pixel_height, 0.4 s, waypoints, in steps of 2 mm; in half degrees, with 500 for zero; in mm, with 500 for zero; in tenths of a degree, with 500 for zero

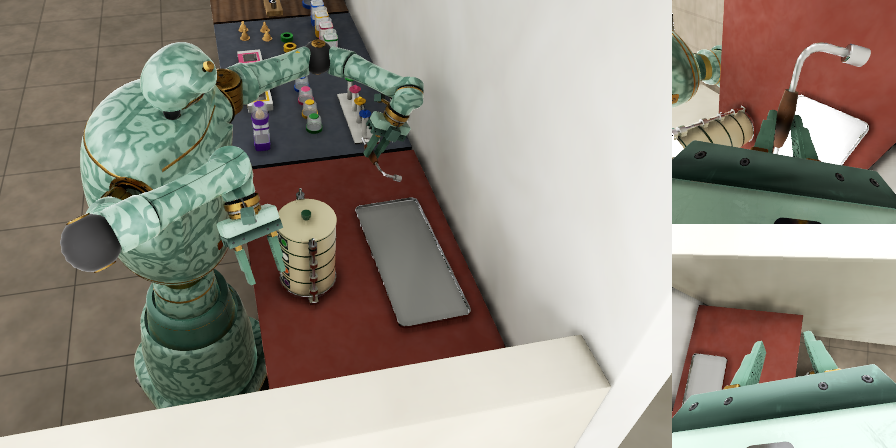R -123 950 806, 29 82 -48, -86 0 -52, 54. L 121 1152 1425, -43 89 -13, 85 45 26, 21. Base. Camera 2134, 1 71 70, 100 -2 0

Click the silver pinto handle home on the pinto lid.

R264271592 L349154534484503556479 B500500500
